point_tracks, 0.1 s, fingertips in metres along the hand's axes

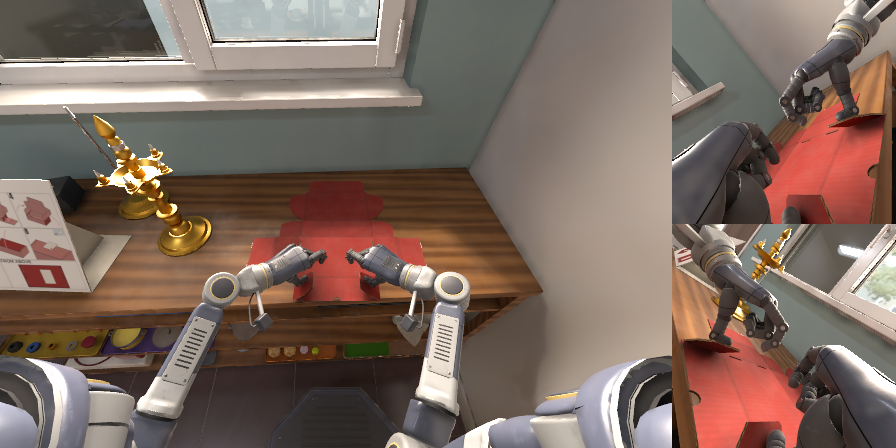R 55 122 656, -47 26 84, -67 -73 -14, 30, tips 17 15 107, 16 78 108, 6 44 74, -10 40 66, -22 39 60. L -54 122 657, 47 28 84, -67 73 13, 30, tips 16 -15 107, 16 -77 108, 6 -44 74, -10 -40 66, -21 -39 60. Base. Head 0 50. Camera 631, 0 -64 -77
0: (384.8, 263.3, 0.555)
1: (361.9, 275.7, 0.659)
2: (349.5, 262.3, 0.652)
3 thumb: (0.017, 0.015, 0.107)
4 index: (0.016, 0.078, 0.108)
5 middle: (0.006, 0.044, 0.074)
6 ring: (-0.010, 0.040, 0.066)
7 little: (-0.022, 0.039, 0.060)
10: (286.1, 262.5, 0.556)
11: (308.4, 275.5, 0.660)
12: (321.0, 262.2, 0.653)
13 thumb: (0.016, -0.015, 0.107)
14 index: (0.016, -0.077, 0.108)
15 middle: (0.006, -0.044, 0.074)
16 ring: (-0.010, -0.040, 0.066)
17 little: (-0.021, -0.039, 0.060)
base: (0.000, 0.000, 0.000)
head: (0.001, 0.872)

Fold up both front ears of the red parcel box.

0: (376.8, 267.9, 0.567)
1: (356.6, 278.7, 0.674)
2: (345.1, 264.7, 0.668)
3 thumb: (0.016, 0.015, 0.107)
7 little: (-0.021, 0.039, 0.059)
10: (294.0, 267.5, 0.568)
11: (313.9, 278.4, 0.675)
12: (325.5, 264.4, 0.669)
13 thumb: (0.016, -0.014, 0.106)
14 index: (0.016, -0.078, 0.108)
17 little: (-0.021, -0.039, 0.059)
